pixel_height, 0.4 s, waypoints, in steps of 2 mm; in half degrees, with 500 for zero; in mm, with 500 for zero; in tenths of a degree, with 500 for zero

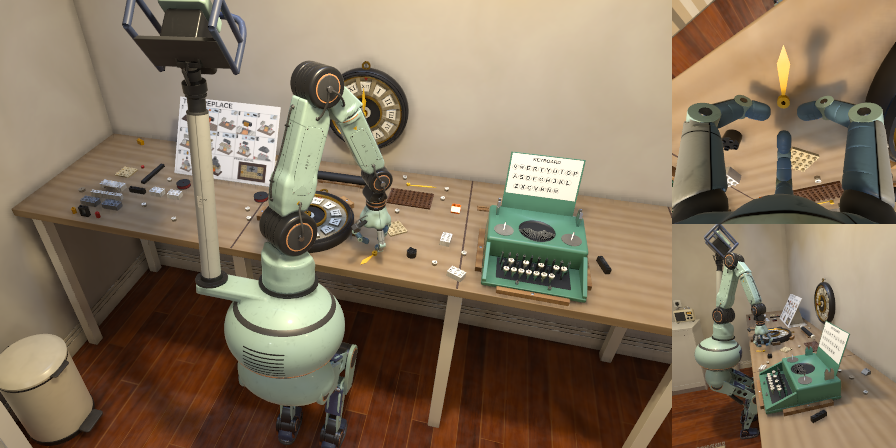R 105 1036 1267, 0 100 0, -29 0 96, 34, tips 0 -25 132, 21 12 132, -22 13 132. Base. Camera 1858, -1 60 80, 100 2 0

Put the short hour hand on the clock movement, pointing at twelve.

R374244410500500500501t500500500i500500500m500500500
